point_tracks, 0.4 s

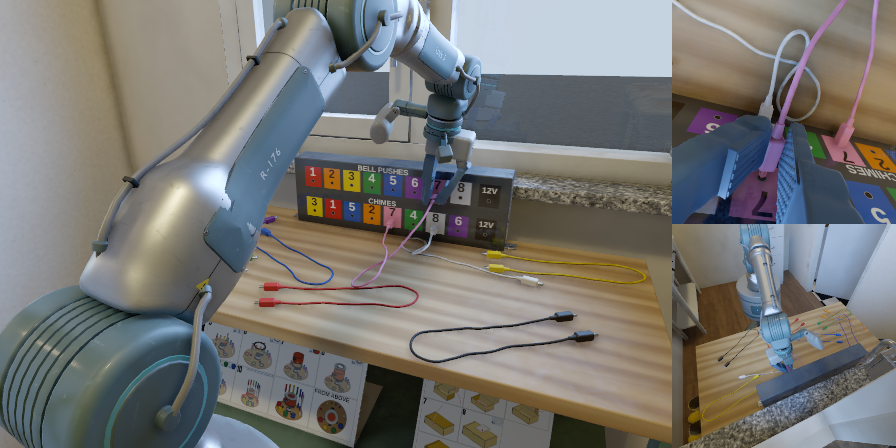R 191 -53 964, -5 83 56, -92 -26 30, 11. Base. Camera 460, -3 -91 -40
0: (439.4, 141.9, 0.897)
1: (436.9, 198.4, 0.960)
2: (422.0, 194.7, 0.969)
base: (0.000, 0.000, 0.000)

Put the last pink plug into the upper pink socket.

0: (440.8, 140.3, 0.907)
1: (435.6, 195.7, 0.971)
2: (426.0, 193.3, 0.977)
